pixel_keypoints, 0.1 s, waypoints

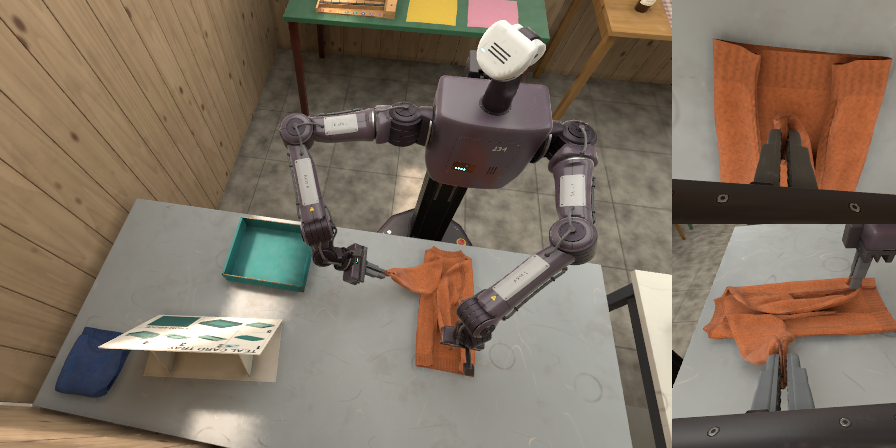R 138 153 1134, 84 35 42, -13 88 -46, 6. L 359 362 1125, 4 42 91, -98 -15 11, 6. Base. Camera 1231, -3 -47 -88

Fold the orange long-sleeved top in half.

R512554500544569498543576502 L628671502614678502620679503 B500500500
